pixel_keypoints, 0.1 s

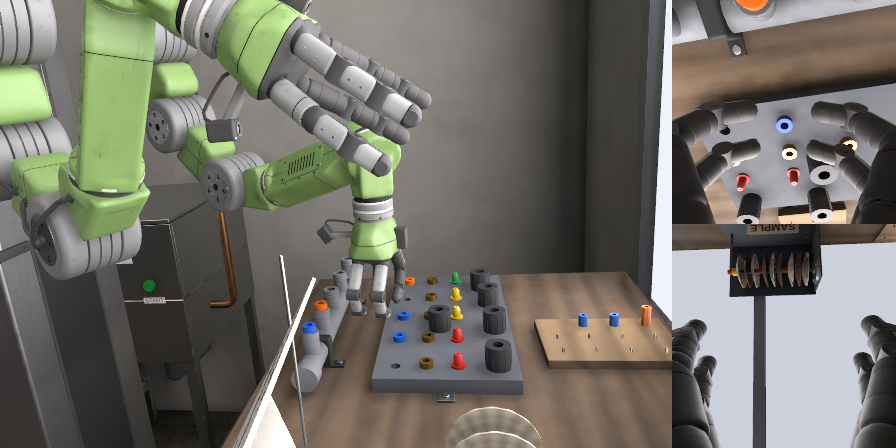R 48 -77 427, 86 52 -3, 20 -28 94, 126, tips 18 -74 147, 18 74 147, -18 74 147, -18 -74 147. L 69 133 858, 9 96 27, 36 -28 89, 40, tips 18 28 131, 18 -28 130, -18 -28 131, -18 28 131. Base. Camera 409, -10 -96 -26

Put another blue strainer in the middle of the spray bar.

R428232501i500500500m500500500 L543526502554625499544647504t500500500i500500500m500500500r500500500
